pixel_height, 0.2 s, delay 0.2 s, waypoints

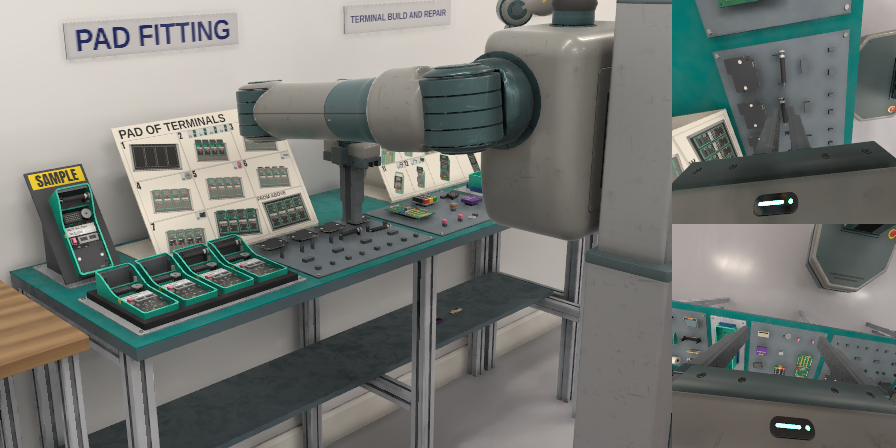R 377 357 1841, 0 100 0, -72 0 -70, 128. L 28 524 1746, 0 100 0, 68 0 -73, 16. Base. Camera 572, 0 30 96, 100 1 0

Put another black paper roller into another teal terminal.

R508128214500500500500 L352219037501501500503 B500500499
